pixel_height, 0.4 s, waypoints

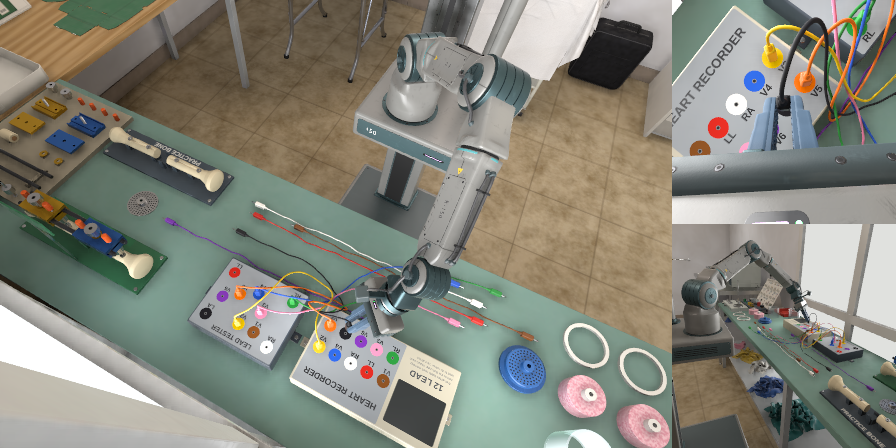R 74 823 237, -52 85 -13, -26 -1 97, 12. Base. Camera 958, 4 86 51, 100 -5 0

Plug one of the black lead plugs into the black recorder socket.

R349325112500500500488 B500500500
